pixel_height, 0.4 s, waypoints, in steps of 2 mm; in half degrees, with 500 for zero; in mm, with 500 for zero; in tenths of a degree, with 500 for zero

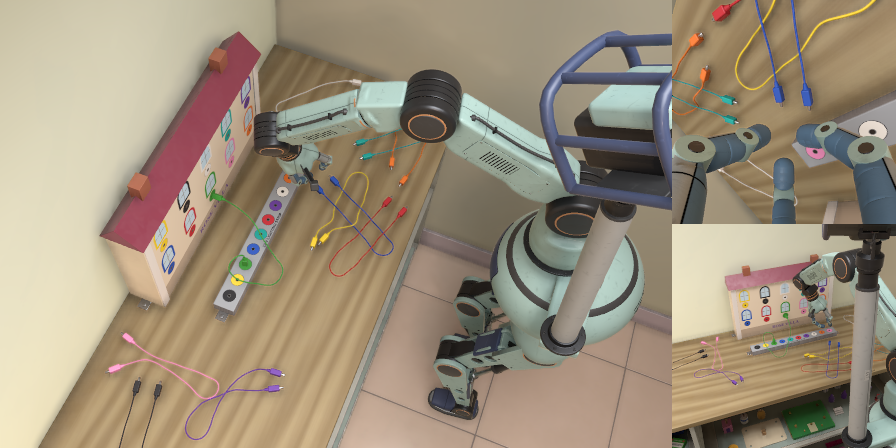R 11 1496 998, 34 89 29, -94 33 9, 25, tips 0 -21 146, 18 10 147, -18 10 147. Base. Camera 2420, 4 87 49, 100 -4 0

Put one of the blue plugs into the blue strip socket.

R321162459507438487499t500500500i500501499m500500500
